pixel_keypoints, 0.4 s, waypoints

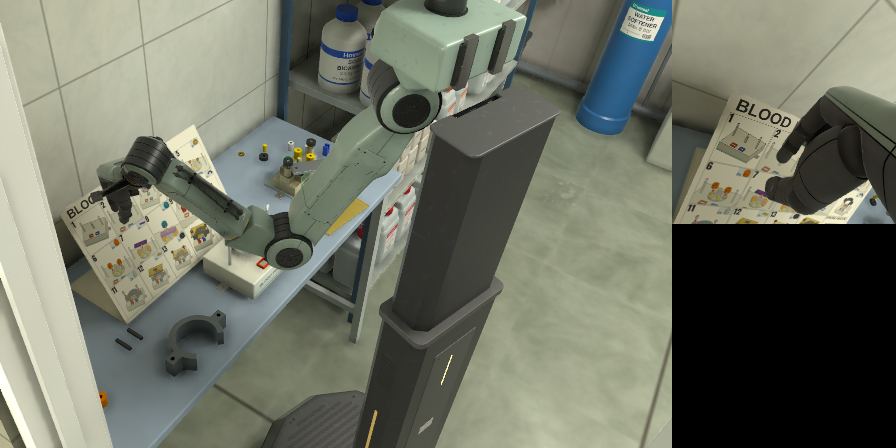R -461 -29 1397, -14 69 71, -59 -64 49, 9, tips 20 36 149, 21 76 150, 8 52 89, -14 49 80. Base. Camera 1257, 10 -73 -68

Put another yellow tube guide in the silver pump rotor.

R219408436232483440223468440t500500500i500500500m500500500r500500500 B500500500
